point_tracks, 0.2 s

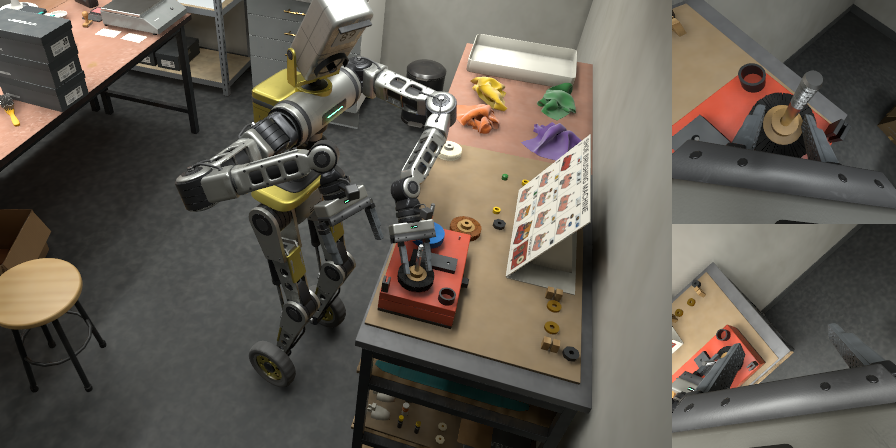R 48 48 1255, 35 90 24, -75 43 -51, 110. L 213 115 1514, 14 99 -8, -98 13 -18, 49. Base. Camera 1232, 3 -74 -67
0: (337.6, 194.4, 1.226)
1: (378.5, 232.3, 1.288)
2: (334.5, 259.2, 1.222)
10: (409.6, 221.7, 1.524)
11: (404.0, 269.1, 1.508)
12: (429.3, 265.3, 1.520)
base: (0.000, 0.000, 0.000)

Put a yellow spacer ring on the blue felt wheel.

0: (337.5, 194.5, 1.226)
1: (378.4, 232.4, 1.288)
2: (334.4, 259.3, 1.222)
10: (408.7, 218.7, 1.523)
11: (403.1, 266.1, 1.507)
12: (428.3, 262.4, 1.520)
